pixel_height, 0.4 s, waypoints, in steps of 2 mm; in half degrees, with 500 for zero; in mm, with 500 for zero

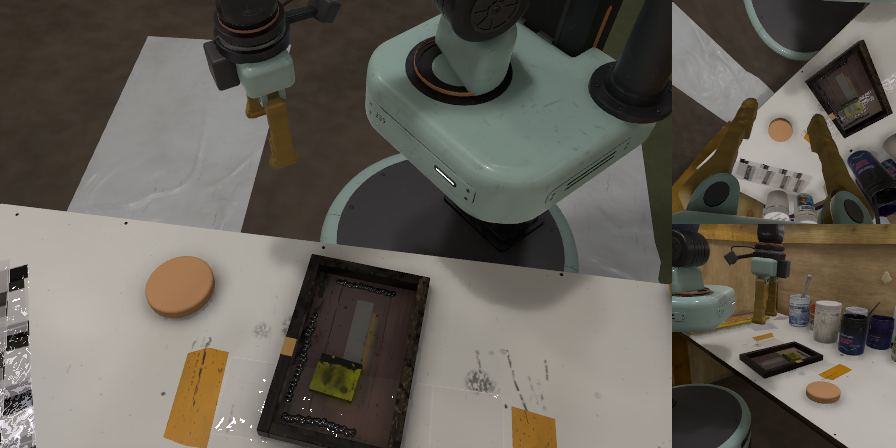R -71 490 483, 4 100 3, 40 1 -92, 64. Camera 1054, 0 81 59, 100 0 0

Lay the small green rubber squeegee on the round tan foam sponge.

R314275237501552489500
